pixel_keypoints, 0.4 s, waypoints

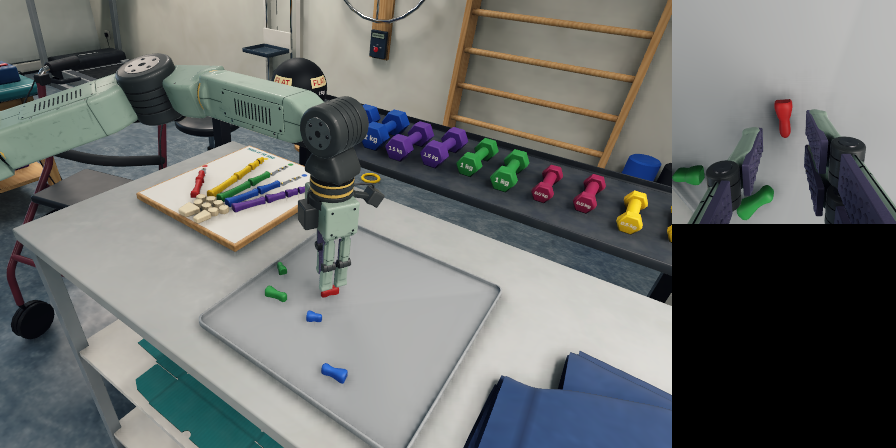R -13 76 705, -5 83 55, 42 52 -74, 30. Base. Camera 511, 5 -83 -55

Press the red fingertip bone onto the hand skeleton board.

R494502530486575527497604527 B500500500
